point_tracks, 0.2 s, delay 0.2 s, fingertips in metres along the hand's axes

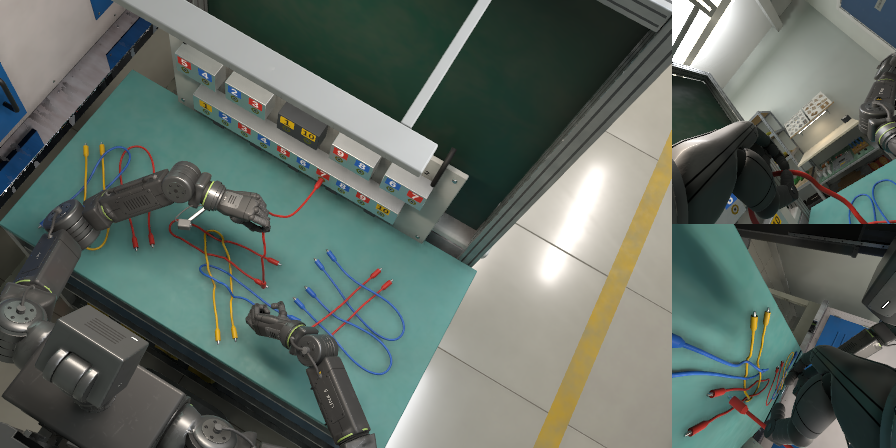R -163 186 1633, -18 -64 75, -97 24 -3, 14, tips 14 21 90, 14 58 91, 5 37 62, -9 34 56, -18 33 50. L -150 14 1513, 59 54 61, -74 4 68, 0, tips 15 -31 91, 16 -44 93, 5 -38 53, -9 -36 47, -18 -35 43. Base. Camera 1710, 13 -37 -92
0: (269.9, 344.0, 1.543)
1: (271.2, 302.1, 1.633)
2: (256.7, 305.7, 1.632)
3 thumb: (0.014, 0.021, 0.090)
4 index: (0.014, 0.058, 0.091)
5 middle: (0.005, 0.037, 0.062)
6 ring: (-0.009, 0.034, 0.056)
7 little: (-0.018, 0.033, 0.050)
10: (226.3, 198.1, 1.440)
11: (261.4, 229.9, 1.519)
12: (267.7, 229.6, 1.506)
13 thumb: (0.015, -0.031, 0.091)
14 index: (0.016, -0.044, 0.093)
15 middle: (0.005, -0.038, 0.053)
16 ring: (-0.009, -0.036, 0.047)
17 little: (-0.018, -0.035, 0.043)
base: (0.000, 0.000, 0.000)

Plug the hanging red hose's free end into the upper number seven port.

0: (269.9, 344.3, 1.543)
1: (271.2, 302.8, 1.634)
2: (256.4, 306.3, 1.632)
3 thumb: (0.014, 0.020, 0.090)
4 index: (0.014, 0.059, 0.091)
10: (226.0, 198.4, 1.440)
11: (261.2, 230.2, 1.519)
12: (267.5, 229.9, 1.506)
13 thumb: (0.017, -0.047, 0.081)
14 index: (0.020, -0.028, 0.080)
16 ring: (-0.009, -0.036, 0.046)
